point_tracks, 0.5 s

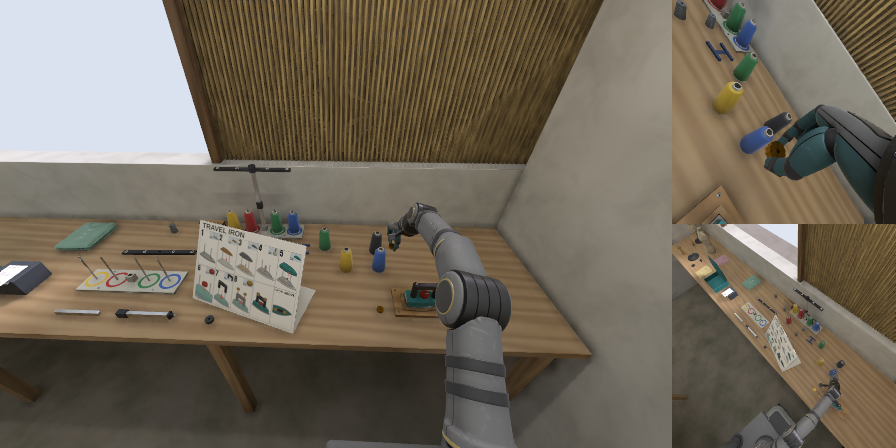R 194 72 868, 1 81 59, -24 -57 78, 11, tips 14 23 104, 13 55 105, 5 38 53. Base. Camera 1575, 0 -81 -59
0: (396.5, 215.2, 0.797)
1: (393.6, 247.0, 0.856)
2: (389.8, 241.2, 0.880)
3: (0.014, 0.023, 0.104)
4: (0.013, 0.055, 0.105)
5: (0.005, 0.038, 0.053)
base: (0.000, 0.000, 0.000)

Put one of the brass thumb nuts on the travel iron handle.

0: (396.5, 215.2, 0.797)
1: (393.0, 246.0, 0.860)
2: (390.6, 242.2, 0.876)
3: (0.015, 0.036, 0.101)
4: (0.015, 0.043, 0.102)
5: (0.005, 0.038, 0.052)
base: (-0.009, -0.039, 0.000)
